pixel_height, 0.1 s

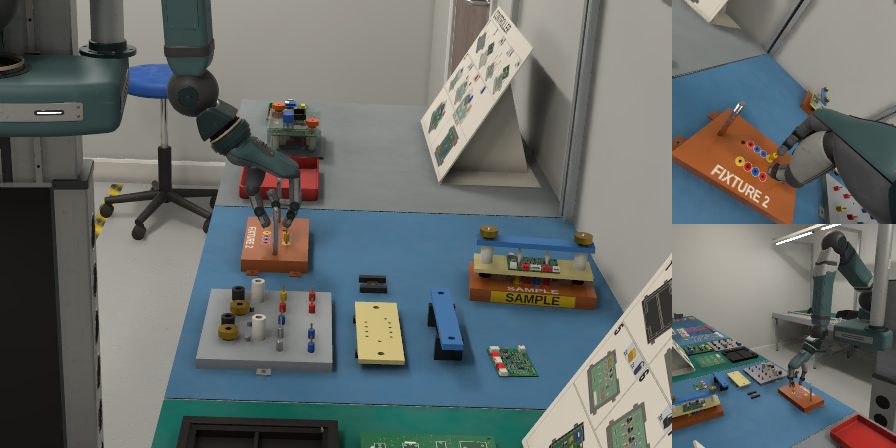R -67 620 1615, 6 100 -1, 100 -6 -7, 7, tips 15 31 124, 15 63 125, 7 43 74. Base. Camera 679, 1 36 93, 100 -4 0

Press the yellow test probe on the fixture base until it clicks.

R276222053500500500501t500500500i500501500m500500499
